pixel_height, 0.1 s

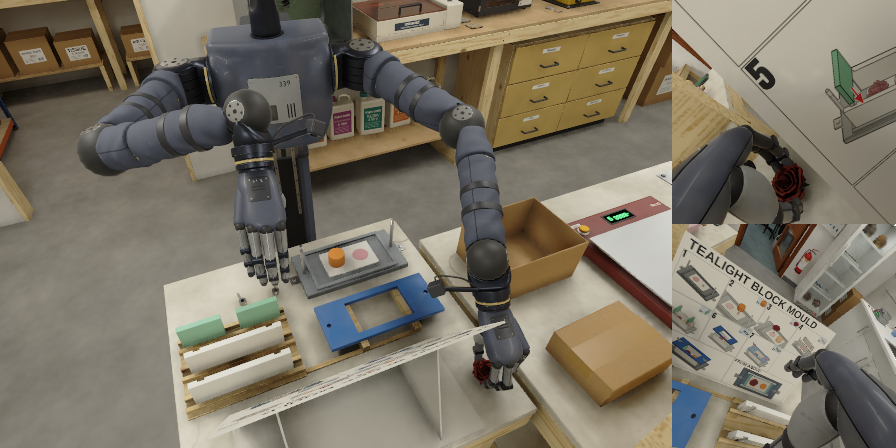R -114 493 489, 0 100 0, 17 0 -99, 96, tips 15 -12 123, 21 106 124, 4 106 125, -13 107 122, -28 104 102. L 255 750 407, -1 100 0, -23 0 97, 34, tips 15 -20 124, 24 -68 125, 6 -69 125, -10 -40 66, -21 -40 59. Base. Camera 774, -3 67 74, 100 4 0

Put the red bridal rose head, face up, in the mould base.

R278249281 L485366031500500500484t501490498i499502499m500504498r500500498l500500497 B500500500
